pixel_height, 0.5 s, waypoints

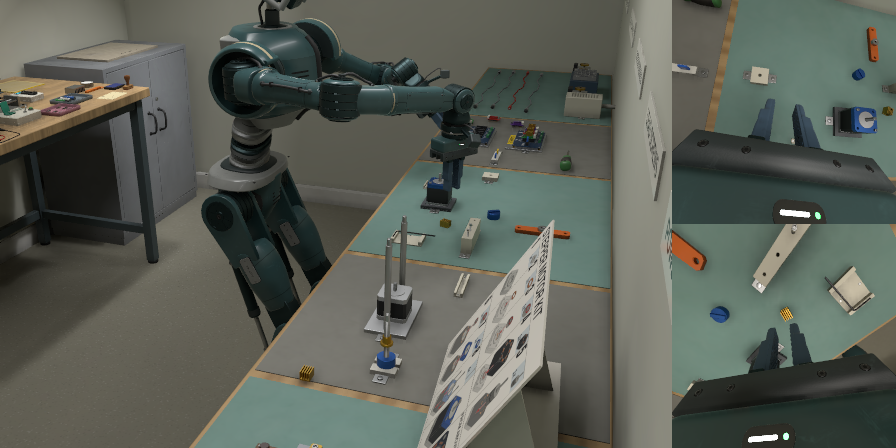R 276 602 1632, 0 100 0, -82 0 -57, 18. L 318 565 1972, 61 74 -28, -42 0 -91, 26. Base. Camera 714, 0 40 92, 100 0 0

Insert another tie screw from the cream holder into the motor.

R469204101500433500500
